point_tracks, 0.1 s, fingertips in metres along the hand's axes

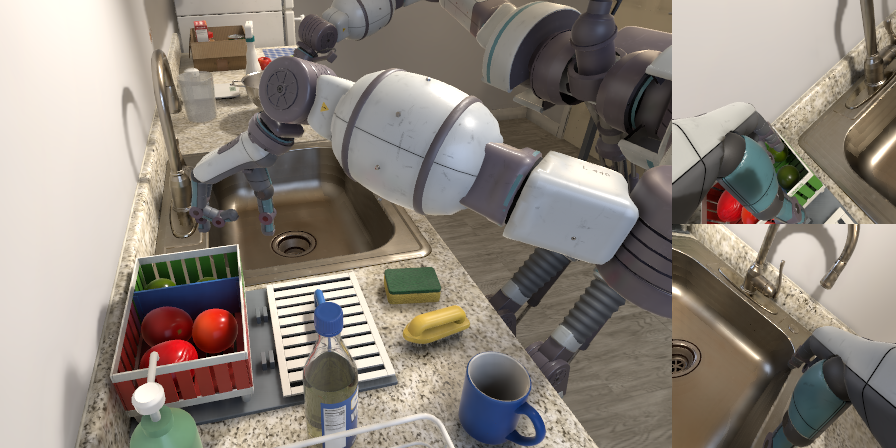R -143 -293 1326, 2 83 56, -92 23 -32, 84, tips 22 -14 152, 22 127 154, 8 54 93. L -161 -1 742, -1 82 57, 100 3 -3, 57, tips 21 -8 155, 24 -111 157, 7 -59 120. Base. Camera 1496, -1 -83 -55
0: (281.7, 78.5, 1.259)
1: (302.2, 117.6, 1.342)
2: (267.6, 123.6, 1.309)
3 thumb: (0.022, -0.014, 0.152)
4 index: (0.022, 0.127, 0.154)
5 middle: (0.008, 0.054, 0.093)
10: (225.1, 154.0, 0.674)
11: (258.7, 222.8, 0.741)
12: (210.8, 221.4, 0.743)
13 thumb: (0.021, -0.008, 0.155)
14 index: (0.024, -0.111, 0.157)
15 middle: (0.007, -0.059, 0.120)
base: (0.000, 0.000, 0.000)

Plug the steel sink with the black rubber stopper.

0: (281.7, 78.5, 1.259)
1: (302.1, 117.7, 1.342)
2: (267.7, 123.6, 1.309)
3 thumb: (0.022, -0.013, 0.152)
4 index: (0.022, 0.129, 0.153)
10: (225.1, 154.0, 0.674)
11: (276.5, 223.3, 0.740)
12: (193.2, 220.8, 0.744)
13 thumb: (0.022, 0.013, 0.151)
14 index: (0.027, -0.129, 0.153)
15 middle: (0.006, -0.129, 0.154)
